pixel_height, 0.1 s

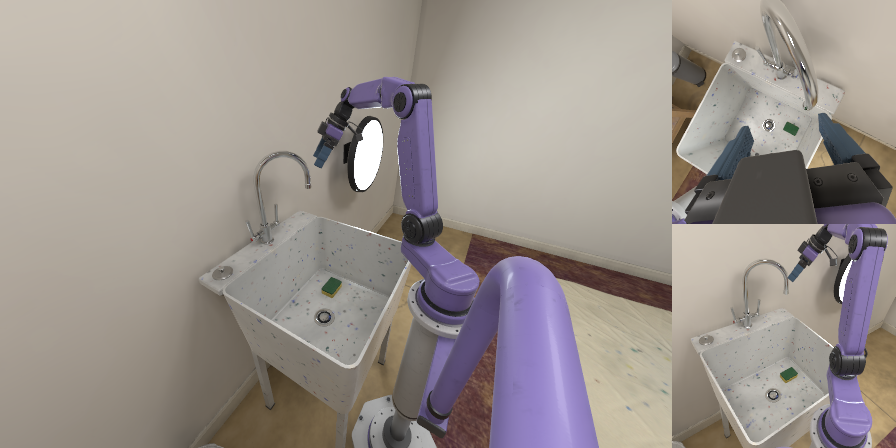R -61 254 829, -49 87 -6, -10 0 99, 94. Camera 898, 0 53 85, 100 0 0

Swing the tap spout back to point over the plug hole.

R313159632501498501501
